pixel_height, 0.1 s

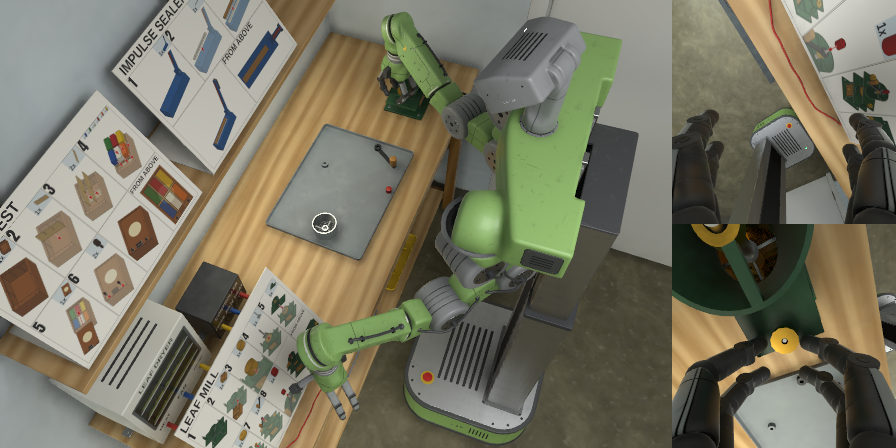R 73 1451 1332, -1 100 0, 70 0 -72, 32, tips 18 -24 146, 18 24 146, -18 24 146, -18 -23 146. L -124 1432 433, 0 100 0, -55 0 83, 126, tips 18 74 147, 18 -74 147, -18 -74 147, -18 74 147. Base. Camera 1580, -7 85 52, 100 8 0

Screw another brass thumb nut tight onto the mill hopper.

R396092130500490500499t500500501i500500500m500500500r500500500 L330383148500500500500 B500500500
